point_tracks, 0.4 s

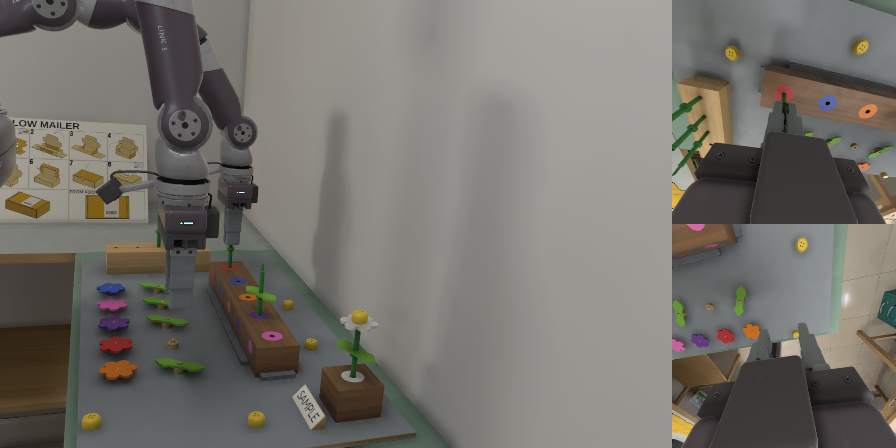R -208 90 819, -10 96 24, 35 26 -90, 40. L -218 29 1295, -10 96 24, 39 26 -88, 7. Base. Camera 491, 10 -96 -25
0: (181.3, 202.7, 0.790)
1: (174.8, 283.3, 0.846)
2: (180.4, 299.9, 0.792)
10: (234.3, 180.3, 1.266)
11: (232.1, 238.7, 1.283)
12: (229.1, 235.0, 1.307)
base: (0.000, 0.000, 0.000)

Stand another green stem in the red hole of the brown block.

0: (181.5, 202.8, 0.790)
1: (175.0, 283.4, 0.846)
2: (180.6, 300.0, 0.792)
10: (233.8, 182.6, 1.268)
11: (231.3, 240.4, 1.288)
12: (229.1, 237.7, 1.306)
